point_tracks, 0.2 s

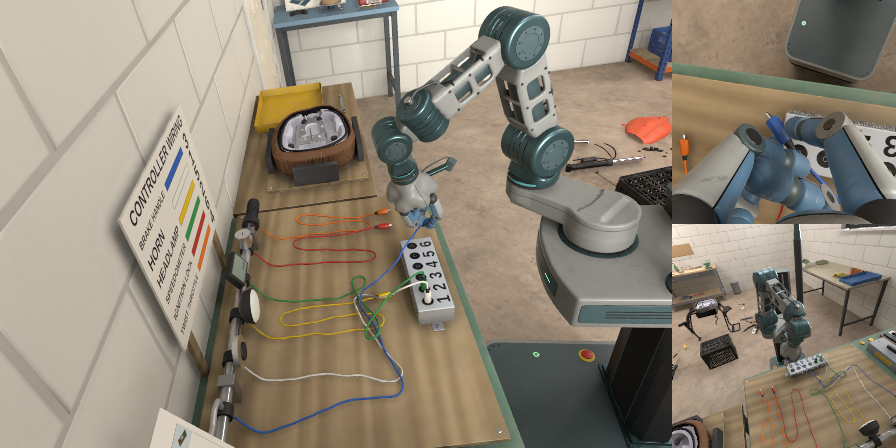R 203 -7 1114, 37 59 72, -48 78 -40, 0, tips 0 18 133, 14 0 159, 0 -20 97, -14 0 159. Base. Camera 790, -12 -79 -60
0: (409.1, 186.5, 1.028)
1: (424.1, 216.6, 1.118)
2: (420.6, 223.3, 1.110)
3: (0.000, 0.018, 0.133)
4: (0.014, 0.000, 0.159)
5: (0.000, -0.020, 0.097)
6: (-0.014, 0.000, 0.159)
base: (0.000, 0.000, 0.000)

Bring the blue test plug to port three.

0: (409.7, 176.8, 1.026)
1: (421.8, 216.2, 1.103)
2: (418.8, 221.9, 1.091)
3: (0.000, 0.025, 0.126)
4: (0.001, 0.000, 0.152)
5: (0.000, -0.023, 0.098)
6: (-0.001, 0.000, 0.152)
